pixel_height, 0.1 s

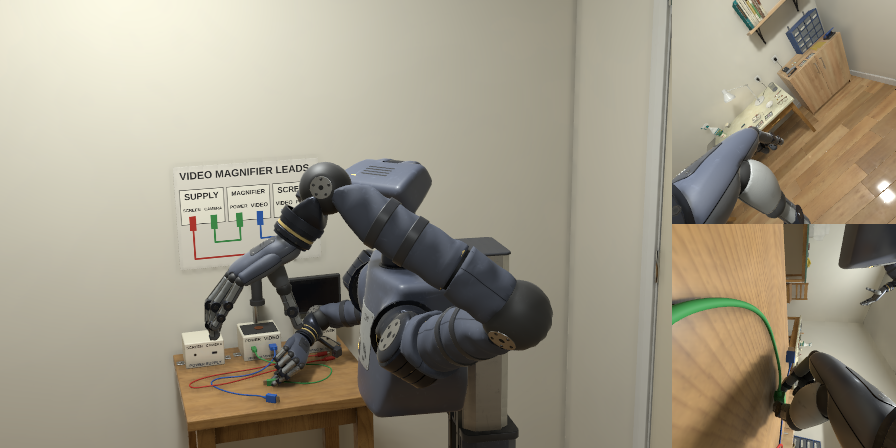R -188 868 2060, -75 62 -22, 19 -12 -97, 1, tips 14 34 124, 16 58 126, 7 43 74, -10 40 66, -21 39 60. L -126 391 1135, 0 100 0, 99 0 12, 96, tips 15 12 123, 21 -106 124, 4 -106 125, -13 -107 122, -28 -104 102. Base. Camera 880, -1 21 98, 100 3 0

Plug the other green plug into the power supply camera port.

R274380012500500500499t502505498i501494498m500500497r500500497l501500497 L256324489 B500500500
